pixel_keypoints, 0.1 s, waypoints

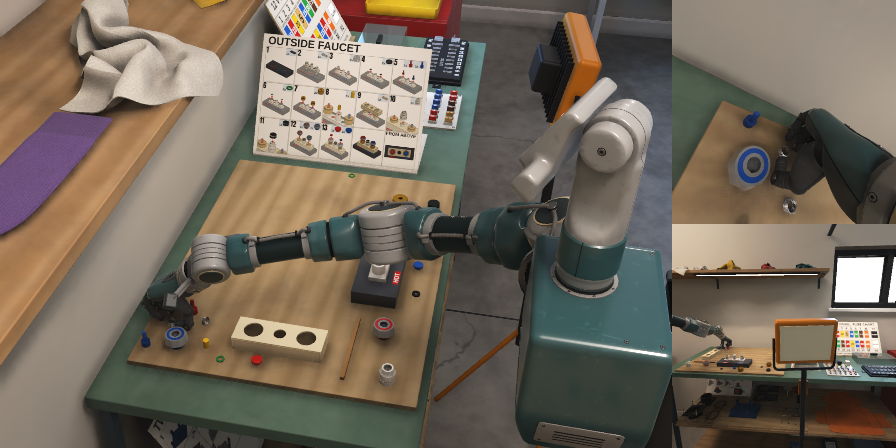R -321 195 1636, 0 79 62, -89 -28 36, 15, tips 17 26 106, 17 67 107, 6 44 75, -10 40 66, -22 39 60. Base. Camera 1152, 0 -80 -60

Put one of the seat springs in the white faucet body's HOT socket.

R327579499341651500330644499t500505500i500495500m500500500l500500500 B500500500
